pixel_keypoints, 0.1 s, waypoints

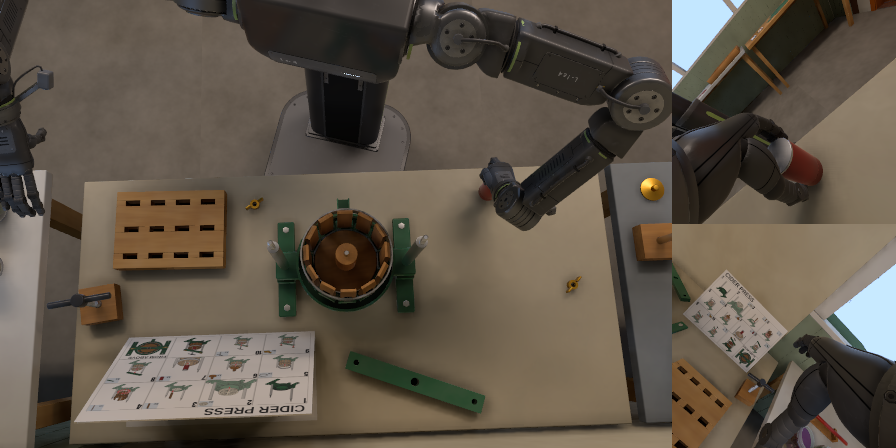R -483 -83 946, 1 31 95, 11 94 -31, 81, tips 13 -31 89, 18 110 90, 3 111 91, -10 111 88, -26 106 69. L 365 -88 1308, 0 21 98, 4 98 -21, 62, tips 12 -2 104, 20 -76 105, 5 -77 105, -9 -34 55, -18 -33 50. Base. Camera 2048, 0 -21 -98

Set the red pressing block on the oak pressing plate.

R168376500210383500207466501t500500500i500500501m500499500r500500500l500500500 L674417501659463501656419500t501491500i498507500m498505500r500500501l500500500 B500500500
